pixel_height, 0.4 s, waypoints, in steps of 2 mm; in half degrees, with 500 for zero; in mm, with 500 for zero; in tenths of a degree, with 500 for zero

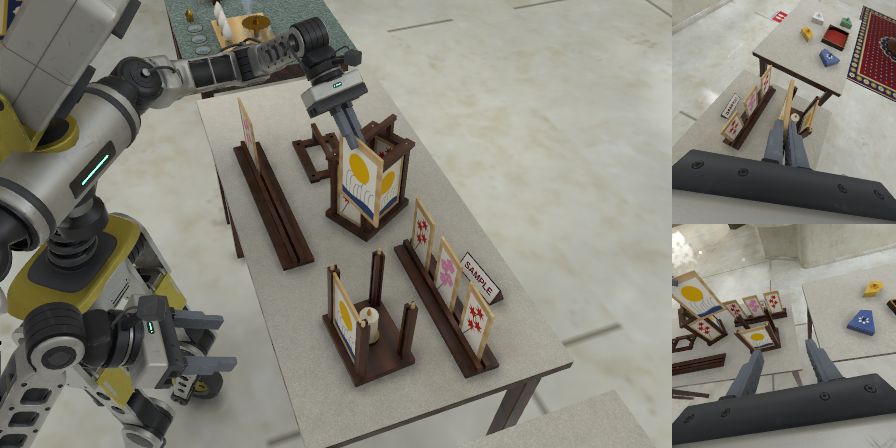R -156 690 413, 76 57 31, 38 0 -93, 59. L 40 703 853, 42 68 -59, -81 0 -58, 5. Base. Camera 1860, 0 74 67, 100 0 0

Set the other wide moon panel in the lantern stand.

R218342585 L355140579500500500495 B559495397
